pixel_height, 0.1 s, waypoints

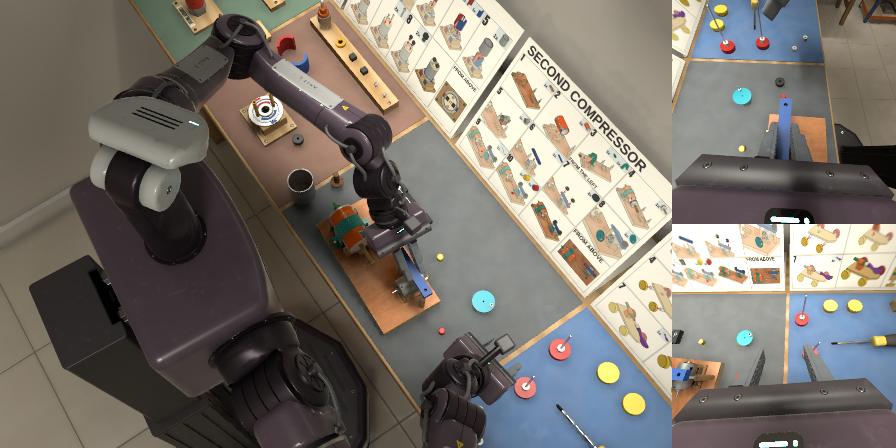R 197 1369 324, 50 77 41, 64 0 -77, 55. L 53 1402 496, 31 79 -53, -87 0 -49, 17. Base. Camera 1516, -6 92 39, 100 7 0

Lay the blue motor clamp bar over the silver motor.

R500354147 L411271110500500500483 B500500500
